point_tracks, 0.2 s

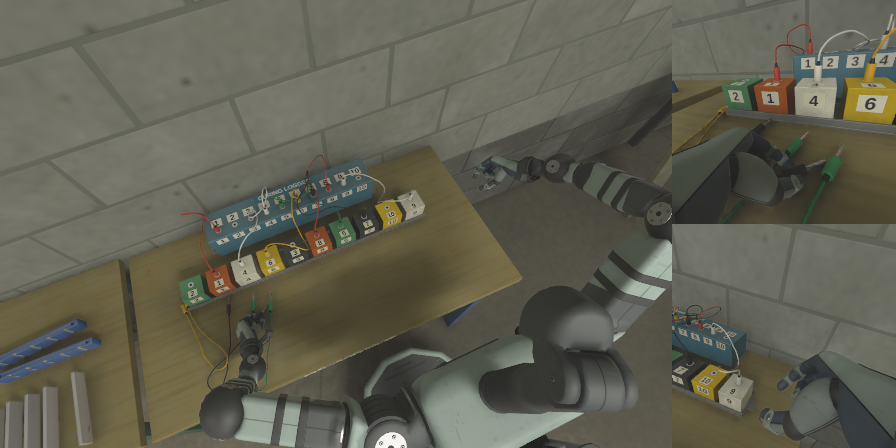R 400 -120 985, -50 53 69, -26 -85 47, 16, tips 12 19 104, 13 59 105, 5 36 62, -8 34 56. L -241 296 1110, 35 -22 91, 89 37 -25, 2, tips 14 -29 104, 14 -50 105, 6 -37 54, -9 -34 49. Base. Camera 1915, -6 -46 -89
0: (514.9, 151.4, 0.903)
1: (481.3, 185.2, 0.977)
2: (475.6, 175.2, 0.994)
3: (0.012, 0.019, 0.104)
4: (0.013, 0.059, 0.105)
5: (0.005, 0.036, 0.062)
6: (-0.008, 0.034, 0.056)
10: (235.3, 336.4, 1.001)
11: (261.3, 318.5, 1.107)
12: (255.5, 315.5, 1.113)
13: (0.014, -0.029, 0.104)
14: (0.014, -0.050, 0.105)
15: (0.006, -0.037, 0.054)
16: (-0.009, -0.034, 0.049)
base: (0.000, 0.000, 0.000)

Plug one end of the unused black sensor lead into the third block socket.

0: (514.8, 151.4, 0.903)
1: (481.2, 185.2, 0.977)
2: (475.5, 175.2, 0.994)
10: (234.0, 335.7, 0.991)
11: (260.2, 317.8, 1.098)
12: (254.8, 315.0, 1.103)
13: (0.015, -0.049, 0.096)
14: (0.017, -0.029, 0.096)
15: (0.006, -0.038, 0.053)
16: (-0.009, -0.035, 0.048)
